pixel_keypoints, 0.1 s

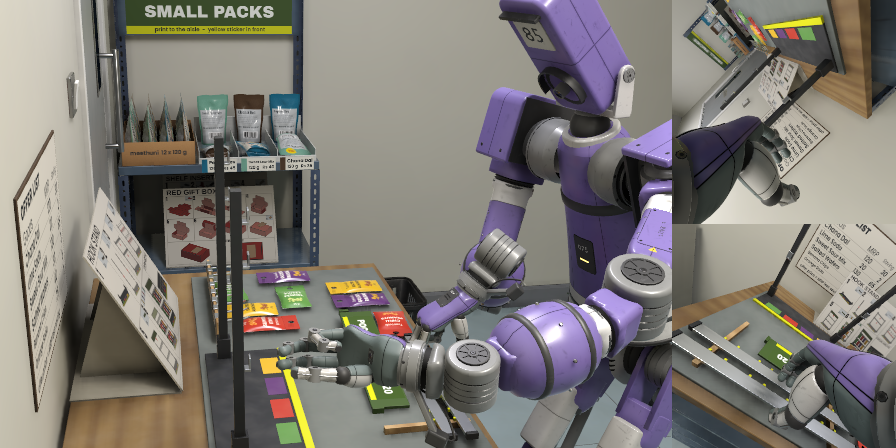R 182 247 1505, -2 95 31, -98 4 -19, 40, tips 15 19 125, 23 75 126, 6 75 126, -10 40 66. L -53 178 1076, -93 -2 -36, 35 20 -92, 40, tips 15 -19 125, 24 -74 125, 7 -74 125, -10 -40 66. Base. Camera 757, 2 -95 -31

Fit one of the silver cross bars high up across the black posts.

R605615500618706501584711500t500500500r500500500 L544703500466722498450695502t499500500i500500500m500500500r500500500 B500500500
